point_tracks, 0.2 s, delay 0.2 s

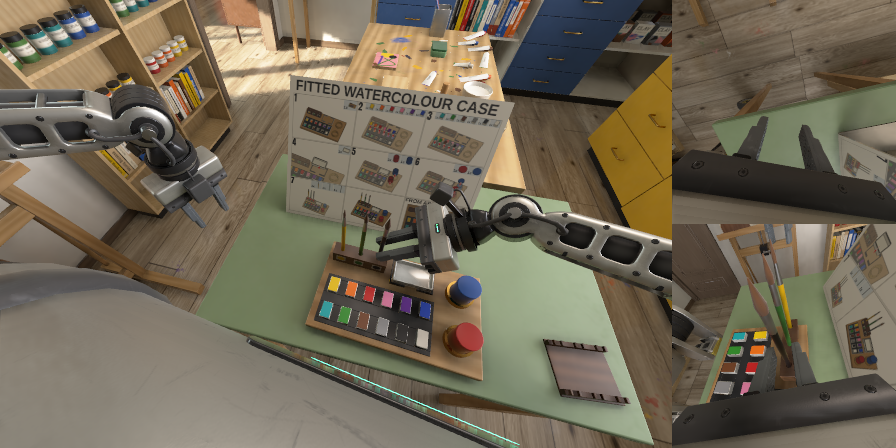R 90 46 471, -81 26 52, 10 -83 55, 22. L -249 -23 496, 0 56 83, 64 -64 43, 44. Base. Head 20 56. Camera 510, 0 -56 -83
0: (449.4, 232.4, 0.408)
1: (382.7, 257.5, 0.459)
2: (382.5, 237.8, 0.482)
10: (178.7, 166.8, 0.396)
11: (223.6, 202.0, 0.509)
12: (196.1, 221.8, 0.482)
base: (0.000, 0.000, 0.000)
head: (0.350, 0.977)

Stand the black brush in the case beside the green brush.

0: (473.0, 227.3, 0.390)
1: (400.9, 254.0, 0.441)
2: (399.7, 233.7, 0.464)
10: (178.6, 166.9, 0.396)
11: (223.5, 202.1, 0.509)
12: (196.0, 221.8, 0.482)
head: (0.347, 0.976)
